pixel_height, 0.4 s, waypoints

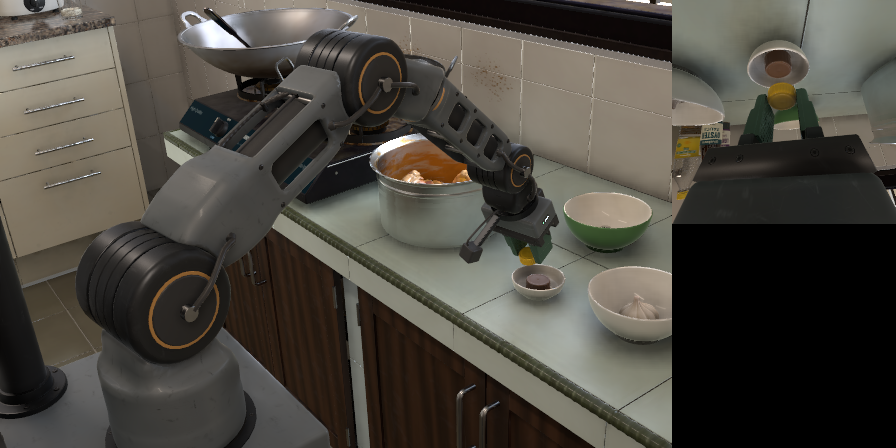R 259 602 1099, 33 89 32, -69 -1 73, 30. Camera 694, -4 44 90, 100 8 0

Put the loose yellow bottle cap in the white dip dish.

R533247091501500499470
